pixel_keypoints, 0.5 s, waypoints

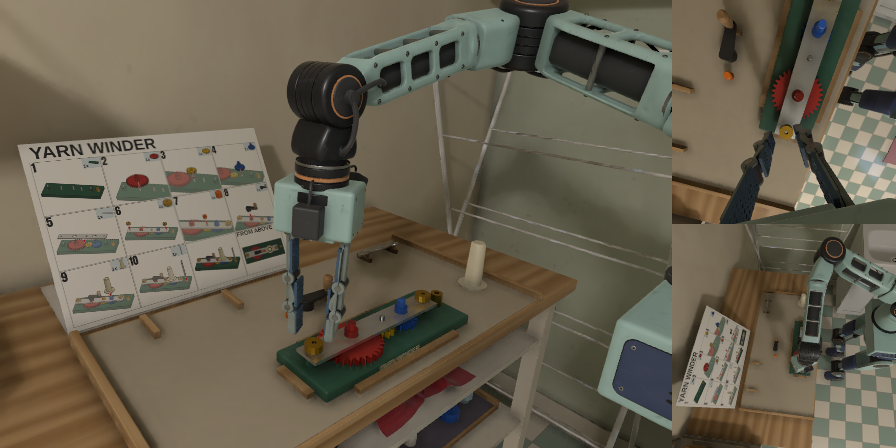R -29 122 603, -7 94 34, 95 16 -25, 35. Base. Camera 416, 4 -94 -34

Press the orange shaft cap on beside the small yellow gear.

R494489588455609538488612597 B500500500
